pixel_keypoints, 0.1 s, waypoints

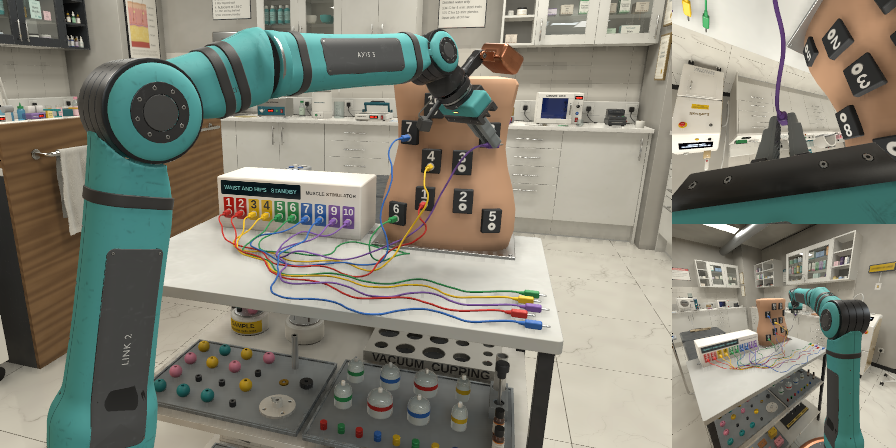R 318 -172 1048, 65 61 46, -40 -24 88, 12. Camera 411, 0 -96 -27

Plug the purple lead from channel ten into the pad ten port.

R610289491639353512631352500
